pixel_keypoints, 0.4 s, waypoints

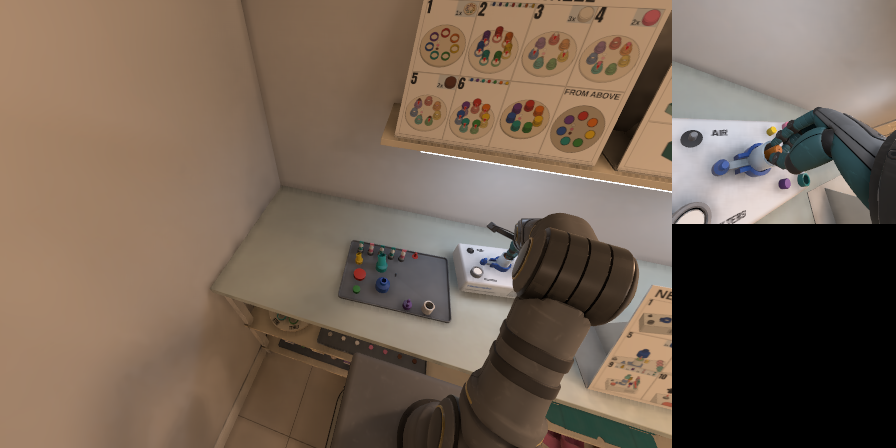R 514 89 726, -1 64 76, 84 -41 35, 4, tips 12 30 104, 21 47 105, 5 45 104. Base. Head 17 49. Camera 735, 0 -66 -75

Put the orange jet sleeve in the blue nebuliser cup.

R699503493670545492676538496t500498500i500502500m500501500 B500500500
